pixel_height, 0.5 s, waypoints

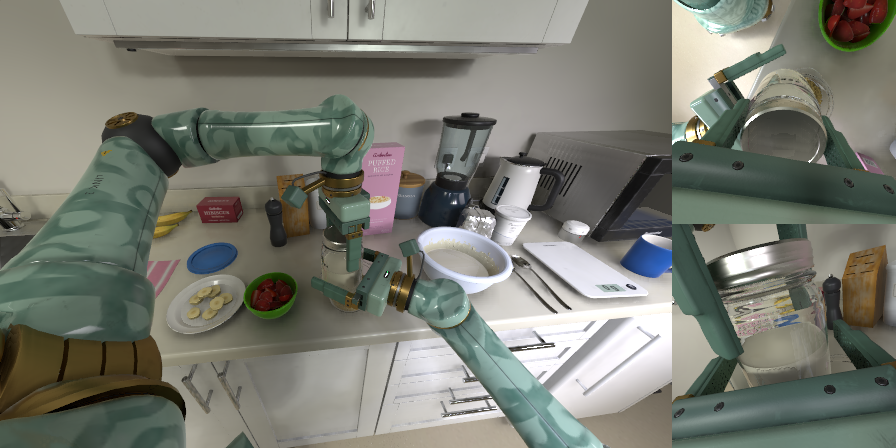R -3 308 341, -87 0 49, 49 1 87, 110. L 11 265 334, 2 100 -1, -38 2 93, 79. Camera 454, 0 53 85, 100 0 0

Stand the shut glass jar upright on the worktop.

R367277145500500500500 L334244192500500500490
